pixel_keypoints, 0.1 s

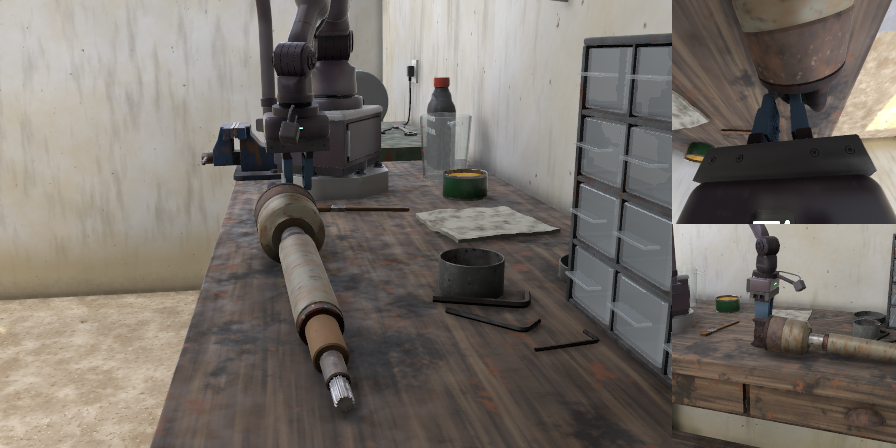R -59 -67 1025, 1 95 32, -99 6 -14, 17. Camera 1169, -2 -97 -25

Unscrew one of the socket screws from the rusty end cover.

R471321502469437500455435502
